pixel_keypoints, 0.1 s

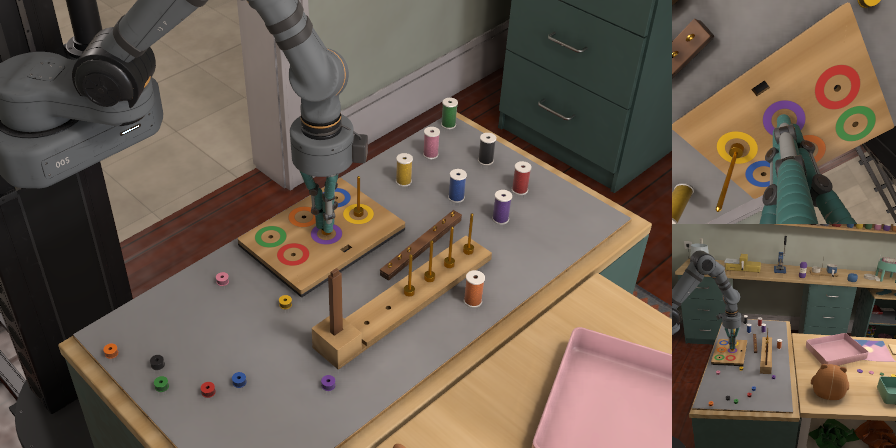R -17 -3 1613, 3 74 67, -62 54 -57, 3. Camera 1136, -2 -74 -67

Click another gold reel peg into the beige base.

R487427508492503507486511508
